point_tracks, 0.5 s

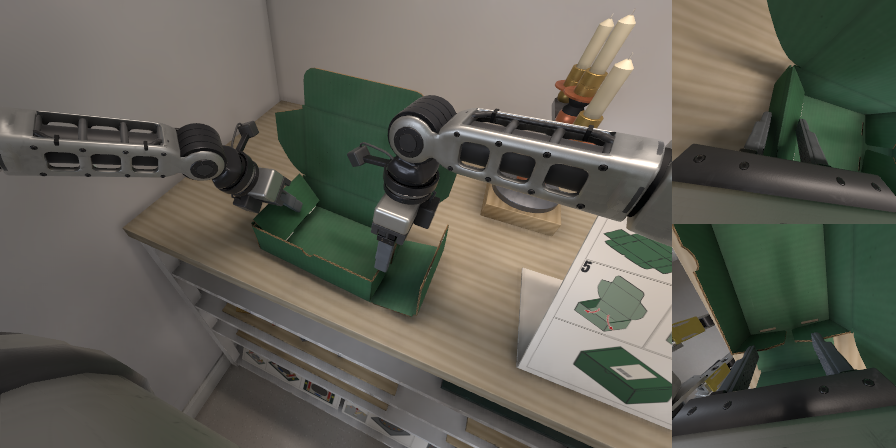R 92 34 501, -3 67 74, 48 -64 60, 75. L -96 -40 604, 44 28 85, 84 19 -50, 36. Base. Head 24 48. Camera 476, 0 -67 -74
0: (405.9, 188.3, 0.412)
1: (380.0, 264.9, 0.472)
2: (401.3, 224.9, 0.529)
10: (243.5, 177.7, 0.502)
11: (297.2, 205.0, 0.590)
12: (275.5, 200.6, 0.618)
base: (0.000, 0.000, 0.000)
head: (0.419, 0.837)

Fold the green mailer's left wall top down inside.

0: (405.6, 193.6, 0.420)
1: (380.3, 268.8, 0.479)
2: (401.7, 228.8, 0.537)
10: (261.4, 199.1, 0.513)
11: (295.2, 216.3, 0.624)
12: (280.0, 208.6, 0.634)
head: (0.416, 0.836)
